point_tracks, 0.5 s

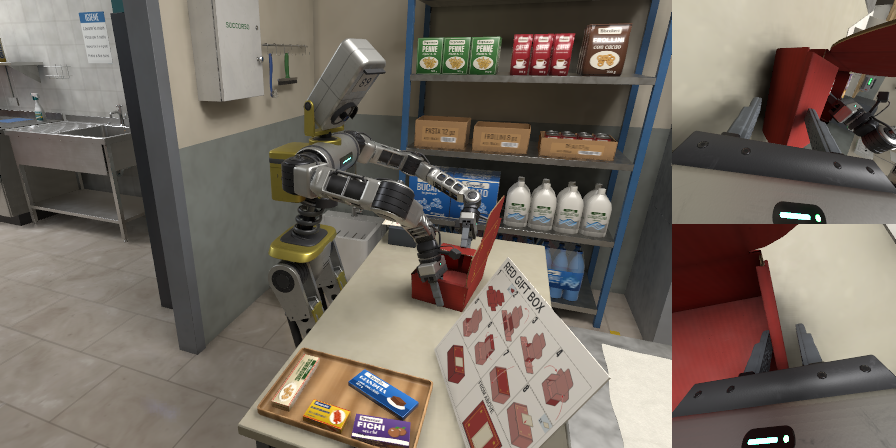R 313 224 1276, 27 96 5, -49 18 -85, 33. L 448 89 1495, -27 85 -45, -33 -52 -79, 62. Base. Camera 700, 0 -93 -36
0: (430.2, 259.9, 1.270)
1: (443.2, 295.7, 1.298)
2: (438.0, 301.7, 1.253)
10: (468.3, 219.4, 1.549)
11: (462.7, 243.0, 1.463)
12: (465.1, 254.1, 1.527)
base: (0.000, 0.000, 0.000)

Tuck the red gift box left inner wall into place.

0: (429.5, 263.8, 1.275)
1: (443.1, 299.7, 1.300)
2: (437.8, 305.5, 1.255)
10: (465.1, 214.9, 1.486)
11: (459.6, 246.4, 1.427)
12: (463.4, 251.2, 1.493)
